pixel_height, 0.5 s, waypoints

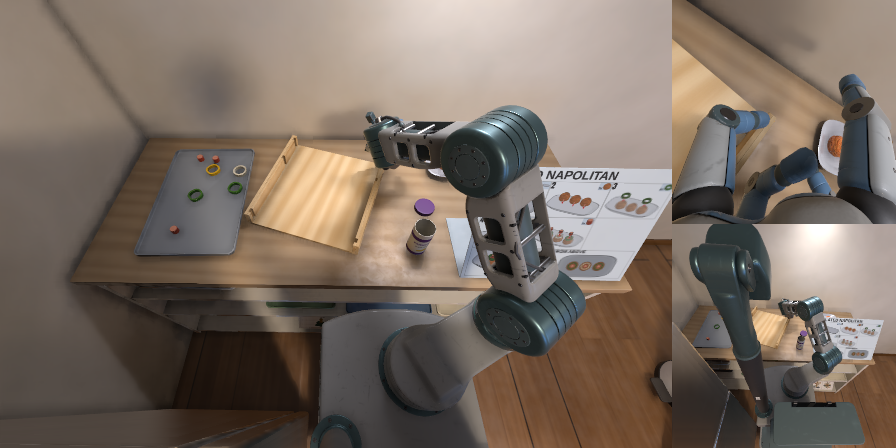R 174 608 643, 25 76 60, 94 -4 -34, 58, tips 0 -39 157, 100 0 155, 0 38 158, 24 0 99. Base. Head 0 58. Camera 699, 0 84 54, 100 0 0

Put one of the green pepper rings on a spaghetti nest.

R329157106493459499501t500500500i500500500m500500501r500500500 B500500500
